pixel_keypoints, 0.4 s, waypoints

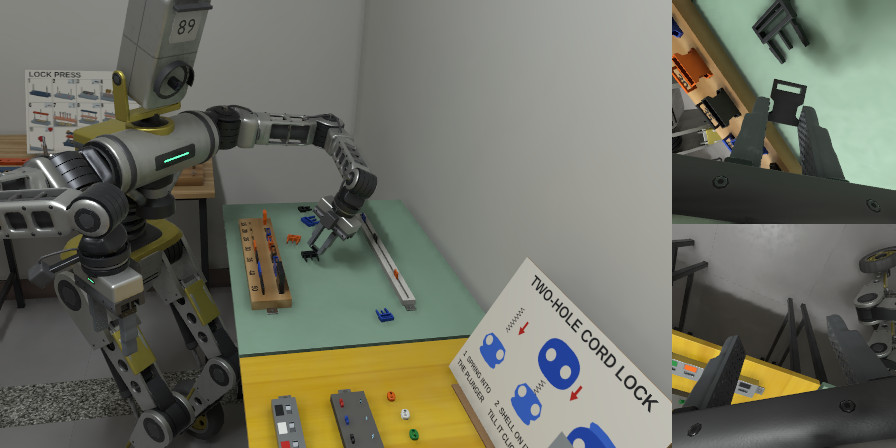R -334 166 877, -7 89 45, -76 -34 56, 70. L -47 54 1475, -52 73 45, 69 67 -28, 26. Base. Camera 790, 7 -89 -45

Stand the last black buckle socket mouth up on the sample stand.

R271561500296683500264643500 L484454570453502549450495549 B500500500
